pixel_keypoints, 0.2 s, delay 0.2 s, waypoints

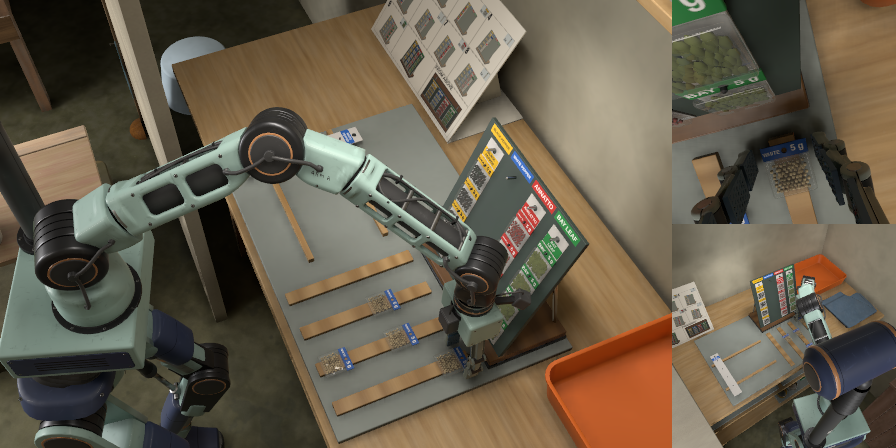R 223 228 1393, 3 59 80, 38 74 -56, 58. Base. Camera 1303, -3 -60 -80

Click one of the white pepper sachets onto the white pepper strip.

R631640500618672495630708505 B500500500
